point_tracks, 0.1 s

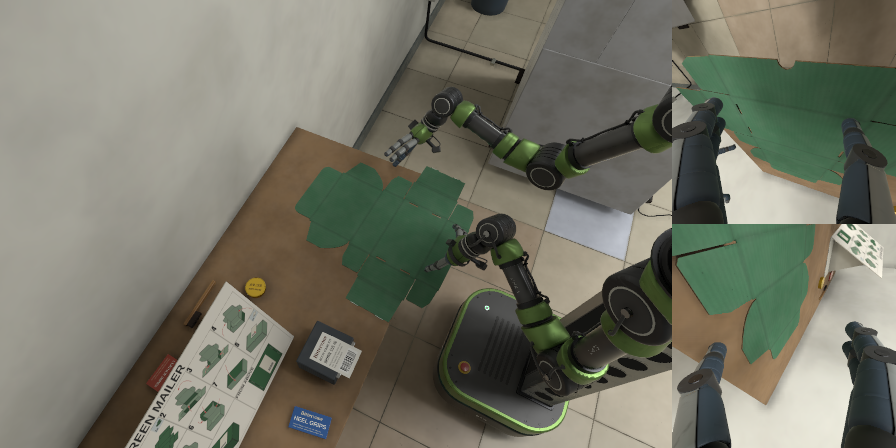R 185 -207 1422, -72 68 16, -24 -3 -97, 126, tips 0 -75 146, 12 74 147, -12 74 147. L 316 73 1303, -14 1 99, -62 78 -10, 126, tips 0 75 146, 12 -74 147, -12 -74 147. Base. Camera 2043, -1 -48 -88
0: (421.2, 131.4, 1.403)
1: (395.6, 161.8, 1.493)
2: (390.2, 154.1, 1.351)
3: (0.000, -0.075, 0.146)
4: (0.012, 0.074, 0.147)
5: (-0.012, 0.074, 0.147)
10: (460.2, 249.9, 1.184)
11: (428.1, 267.6, 1.296)
12: (457.8, 228.3, 1.310)
13: (0.000, 0.075, 0.146)
14: (0.012, -0.074, 0.147)
15: (-0.012, -0.074, 0.147)
base: (0.000, 0.000, 0.000)

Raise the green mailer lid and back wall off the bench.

0: (414.3, 129.1, 1.449)
1: (383.9, 159.4, 1.502)
2: (384.5, 136.4, 1.365)
4: (0.012, 0.073, 0.147)
10: (471.0, 252.2, 1.192)
11: (438.4, 267.2, 1.308)
12: (468.1, 228.0, 1.314)
base: (0.000, 0.000, -0.001)
